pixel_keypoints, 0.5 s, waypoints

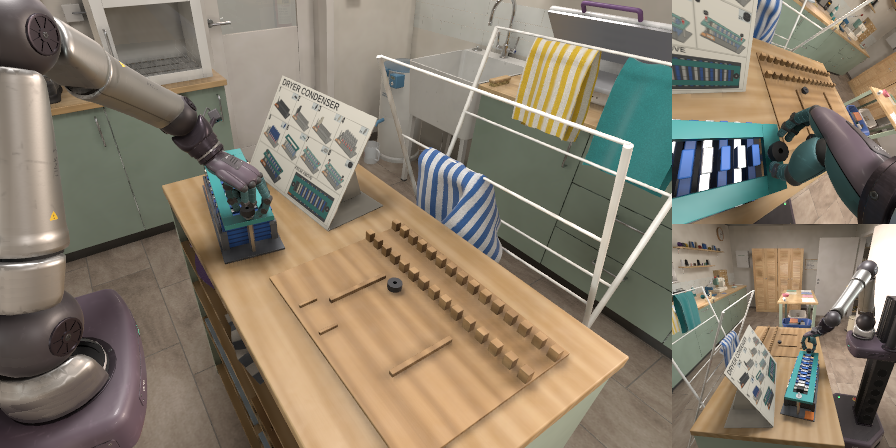R -192 -37 910, 0 81 59, 98 11 -15, 40, tips 15 19 124, 23 74 126, 7 74 126, -10 40 64, -22 39 58. Base. Camera 639, 0 -81 -59

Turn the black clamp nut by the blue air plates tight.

R404400500401481477421467522t500500500i500500500m500500500r500500501l500500500 B499501500
